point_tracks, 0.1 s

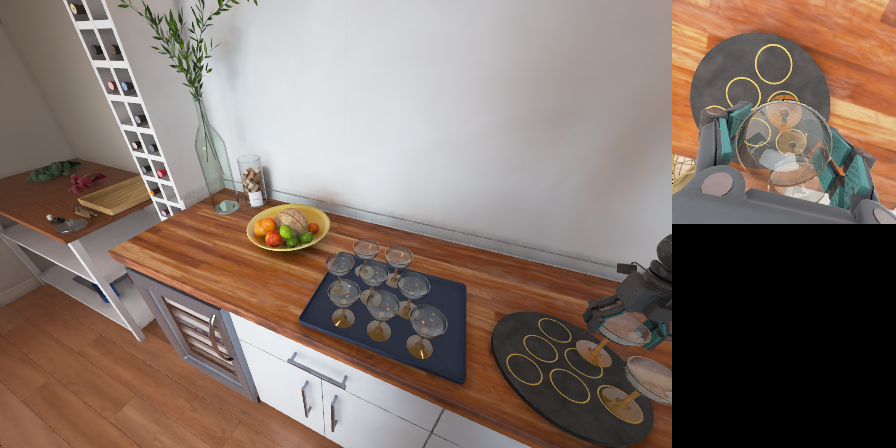R 647 244 601, 0 83 57, 92 23 -33, 87. Base. Camera 696, 0 -83 -56
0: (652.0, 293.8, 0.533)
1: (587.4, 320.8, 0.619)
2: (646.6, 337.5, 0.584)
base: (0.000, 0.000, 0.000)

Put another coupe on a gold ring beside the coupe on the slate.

0: (650.6, 295.0, 0.535)
1: (588.8, 322.3, 0.619)
2: (642.6, 337.6, 0.587)
